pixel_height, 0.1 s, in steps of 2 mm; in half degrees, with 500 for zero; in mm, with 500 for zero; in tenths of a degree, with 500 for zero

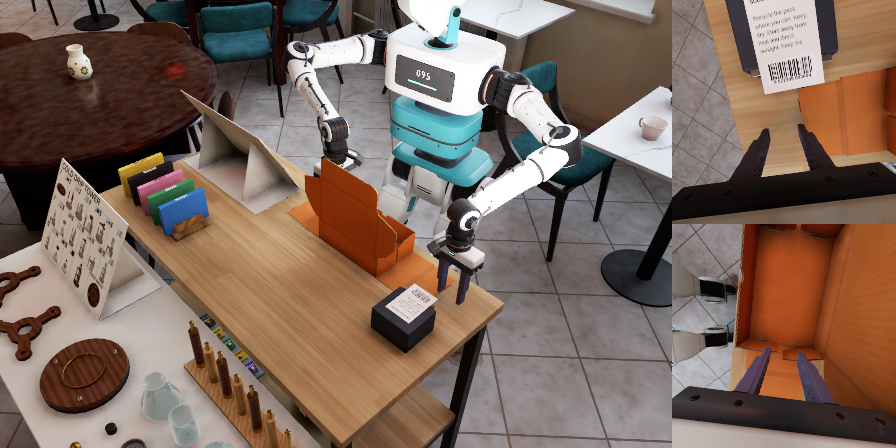R 4 1061 1353, 0 100 -1, -72 -1 -69, 49. L 309 1106 1039, 2 100 -4, -66 4 75, 52. Base. Camera 1943, 0 64 77, 100 -1 0

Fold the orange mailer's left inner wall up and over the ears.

R334207436501500499501 L450298409500496499500 B500500500
